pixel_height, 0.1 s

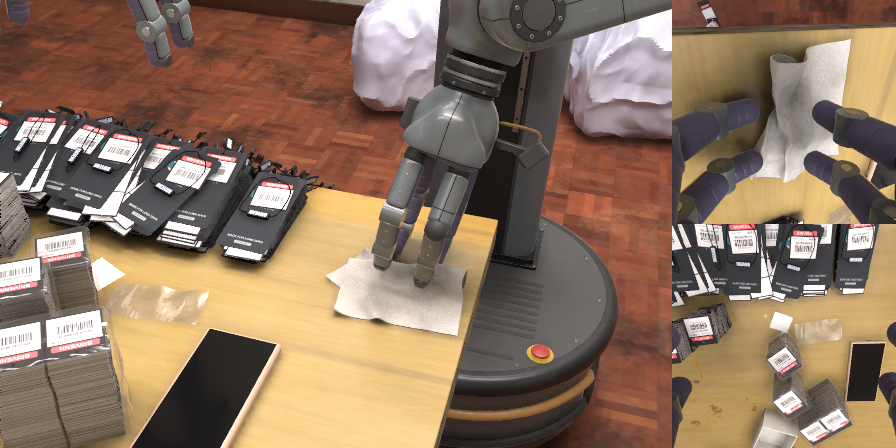R -229 286 704, 0 100 0, 95 0 -31, 151, tips 22 -87 176, 22 87 176, -22 87 176, -22 -87 176. L 79 515 660, -28 91 -29, -29 -37 -88, 38, tips 22 30 176, 22 -28 176, -22 -26 176, -22 26 176. Camera 547, 0 58 81, 100 0 0

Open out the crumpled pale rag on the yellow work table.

R083026261 L410255032500500500502t500500500i500498500m500497501r500503501
